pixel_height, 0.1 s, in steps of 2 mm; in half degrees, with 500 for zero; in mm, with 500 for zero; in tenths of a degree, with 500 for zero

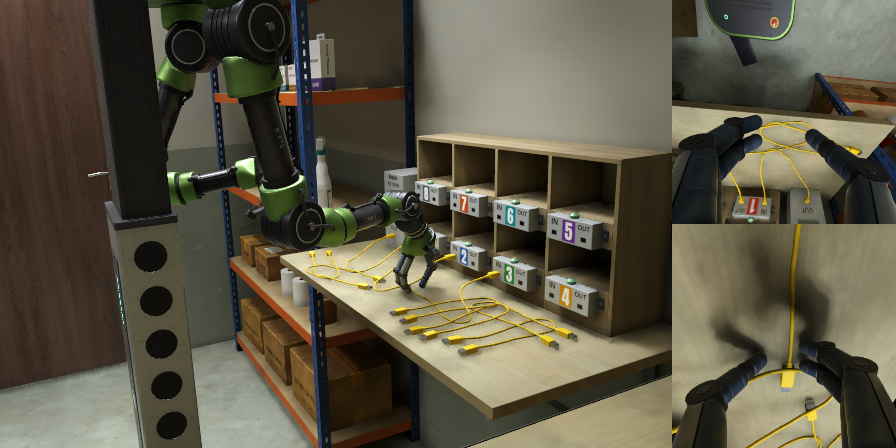R 179 523 1471, -11 99 11, -87 -4 -49, 34, tips 0 -27 146, 12 24 147, -12 24 146. L -155 424 1596, 25 96 11, -42 0 91, 46, tips 0 32 145, 12 -32 146, -12 -31 146. Base. Camera 1402, -1 23 97, 100 5 0

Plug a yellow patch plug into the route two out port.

R413284438500500500519t500488499i500507500m500508500 L287240489500500500501t500501500m500500500 B500500500
